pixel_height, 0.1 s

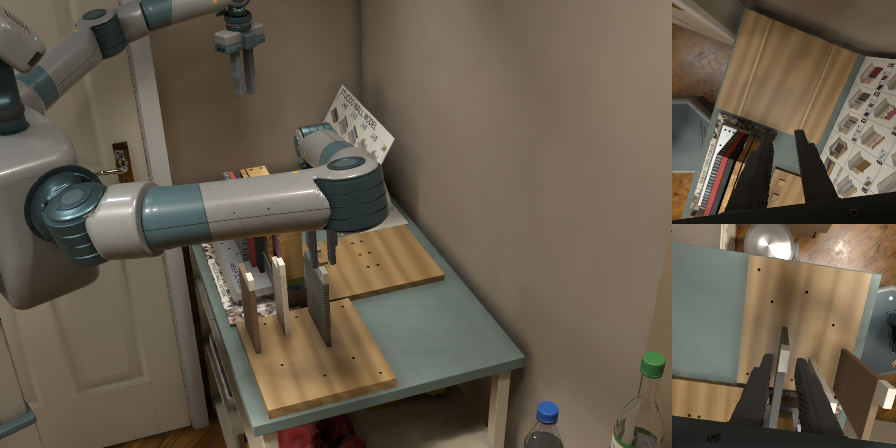R -60 904 1401, 0 100 0, -95 0 -31, 26. L -265 772 2017, 0 100 0, 68 0 74, 26. Base. Camera 1146, -2 51 86, 100 4 0

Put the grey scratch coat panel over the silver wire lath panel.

R322259238 L244090373500500500500 B500500500
